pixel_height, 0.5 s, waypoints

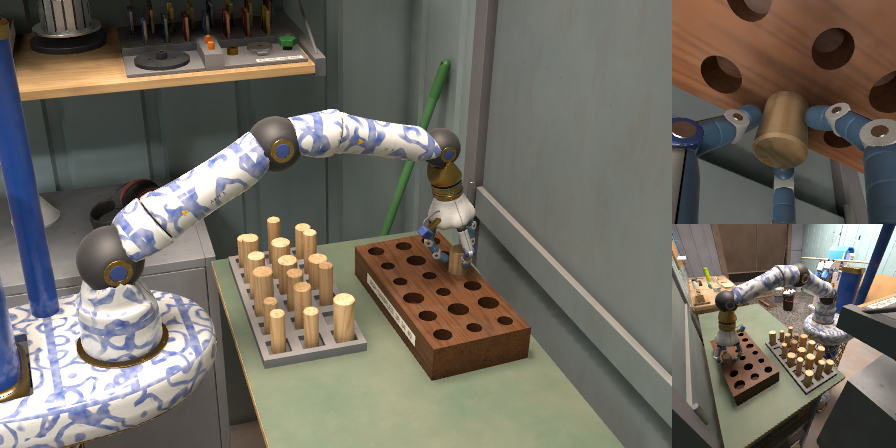R 244 886 1503, 21 98 7, -34 0 94, 39, tips 0 -28 147, 24 14 146, -24 14 147. Base. Camera 989, 0 48 88, 100 0 0

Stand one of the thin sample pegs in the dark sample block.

R436229165500498500496t500502500i499499499m502499500 B500500500
